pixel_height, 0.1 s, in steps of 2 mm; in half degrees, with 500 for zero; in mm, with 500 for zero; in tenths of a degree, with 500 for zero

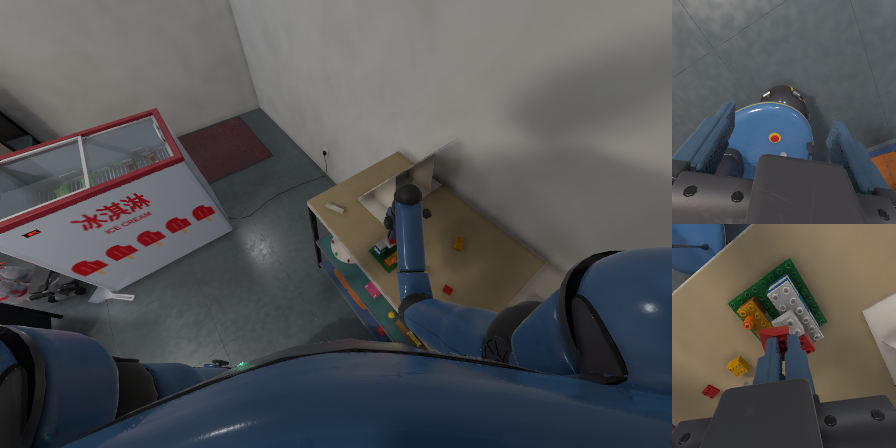R 214 731 426, 1 100 0, -23 0 97, 9. L -459 1080 -31, 0 100 0, 6 0 100, 94. Base. Camera 1732, 0 84 54, 100 0 0

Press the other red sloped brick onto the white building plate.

R386236496499471501491 L219378326 B500500500
